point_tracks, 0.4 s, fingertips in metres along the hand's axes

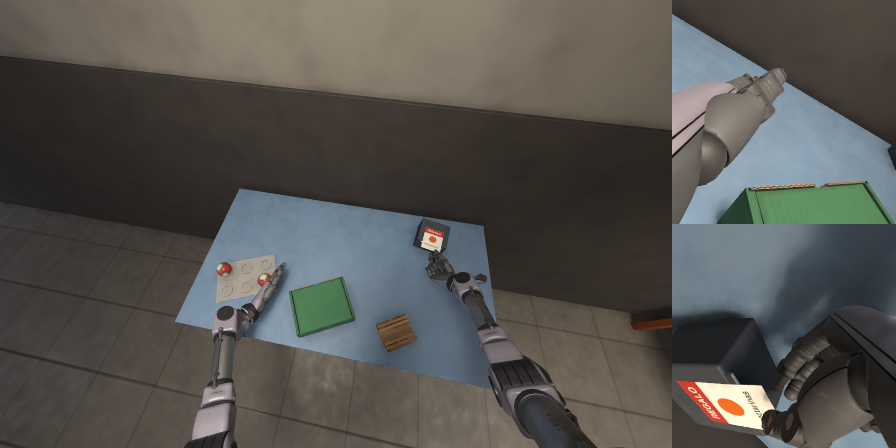R 398 123 971, -27 -83 48, 0 50 87, 16, tips 15 31 124, 22 62 125, 5 63 125, -11 40 66, -27 38 59. L -157 236 855, 91 7 42, 19 82 -54, 29, tips 55 -104 74, 30 -143 97, 5 -153 102, -20 -145 98, -44 -122 86. Base. Head -12 60. Camera 978, 0 -50 -87
0: (449.1, 282.0, 0.913)
1: (435.8, 251.8, 0.955)
2: (432.6, 255.3, 0.987)
3 thumb: (0.015, 0.031, 0.124)
4 index: (0.022, 0.062, 0.125)
5 middle: (0.005, 0.063, 0.125)
6 ring: (-0.011, 0.040, 0.066)
7 little: (-0.027, 0.038, 0.059)
10: (255.1, 291.5, 0.804)
11: (291.2, 296.7, 0.841)
12: (290.0, 283.2, 0.868)
13 thumb: (0.055, -0.104, 0.074)
14 index: (0.030, -0.143, 0.097)
15 middle: (0.005, -0.153, 0.102)
16 ring: (-0.020, -0.145, 0.098)
17 little: (-0.044, -0.122, 0.086)
base: (0.000, 0.000, 0.000)
head: (-0.208, 1.046)

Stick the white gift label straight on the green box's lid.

0: (446.3, 276.7, 0.924)
1: (433.0, 247.4, 0.969)
2: (430.5, 250.3, 0.994)
3 thumb: (0.015, 0.034, 0.124)
4 index: (0.022, 0.059, 0.126)
5 middle: (0.005, 0.059, 0.126)
7 little: (-0.027, 0.038, 0.060)
10: (255.1, 291.5, 0.804)
11: (291.2, 296.8, 0.841)
12: (290.0, 283.3, 0.868)
14 index: (0.031, -0.143, 0.097)
16 ring: (-0.020, -0.144, 0.098)
base: (0.000, 0.000, -0.001)
